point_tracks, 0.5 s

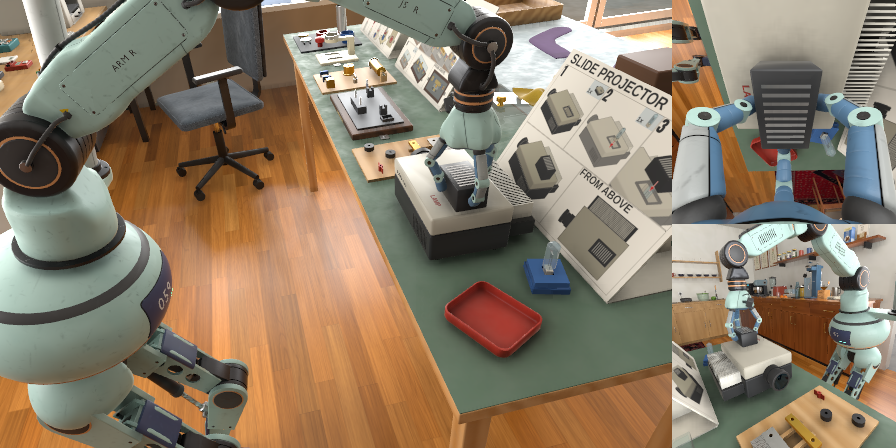R 224 -65 845, 8 80 59, 94 14 -31, 62, tips 0 -38 147, 37 21 147, -32 18 147. Base. Camera 597, -7 -80 -59
0: (470.1, 121.8, 0.774)
1: (440.3, 183.1, 0.858)
2: (488.7, 188.6, 0.833)
3: (0.000, -0.038, 0.147)
4: (0.037, 0.021, 0.147)
5: (-0.032, 0.018, 0.147)
base: (0.000, 0.000, 0.000)

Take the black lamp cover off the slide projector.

0: (470.2, 118.3, 0.771)
1: (445.8, 180.7, 0.852)
2: (482.9, 184.8, 0.833)
3: (0.000, -0.015, 0.140)
4: (0.009, 0.005, 0.136)
5: (-0.005, 0.003, 0.135)
